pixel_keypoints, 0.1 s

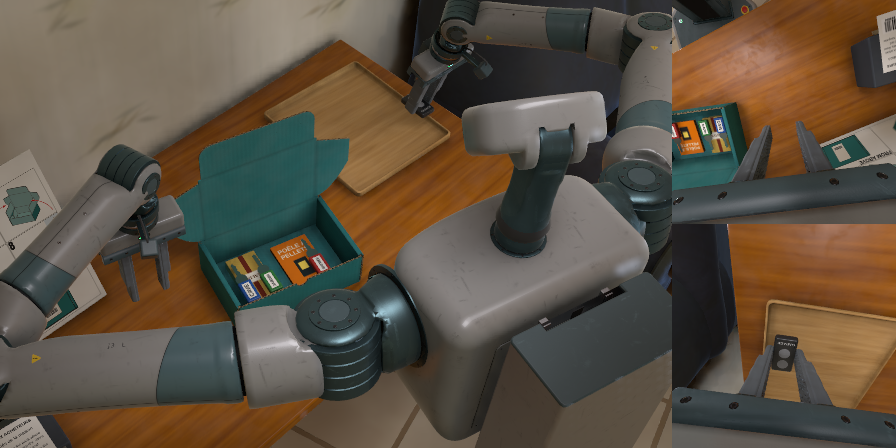R 172 -252 1969, -22 47 85, -74 49 -46, 35. L -298 98 1513, -5 64 77, -87 36 -35, 40. Base. Camera 1420, 5 -64 -77

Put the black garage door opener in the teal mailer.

R600263499590308498574322500 L305520500 B500500500
